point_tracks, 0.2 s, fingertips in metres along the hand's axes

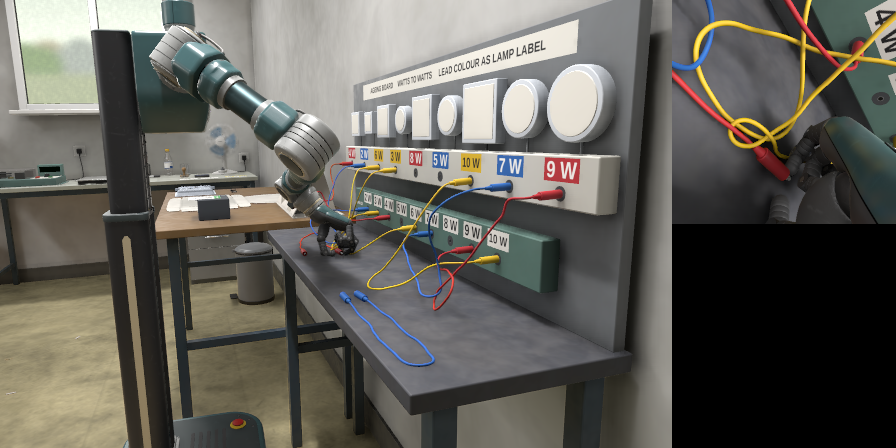R 11 86 1257, 13 98 -15, 95 -8 30, 10, tips 17 29 106, 17 65 108, 7 44 74, -10 40 66, -21 39 60. Base. Camera 1085, -3 -98 -18
0: (333.2, 210.8, 1.275)
1: (333.5, 257.1, 1.252)
2: (344.7, 255.9, 1.262)
3 thumb: (0.017, 0.029, 0.106)
4 index: (0.017, 0.065, 0.108)
5 middle: (0.007, 0.044, 0.074)
6 ring: (-0.010, 0.040, 0.066)
7 little: (-0.021, 0.039, 0.060)
base: (0.000, 0.000, 0.000)

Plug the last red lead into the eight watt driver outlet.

0: (331.4, 210.3, 1.286)
1: (331.8, 256.2, 1.264)
2: (342.7, 255.1, 1.273)
3 thumb: (0.017, 0.029, 0.107)
4 index: (0.018, 0.065, 0.108)
5 middle: (0.007, 0.044, 0.073)
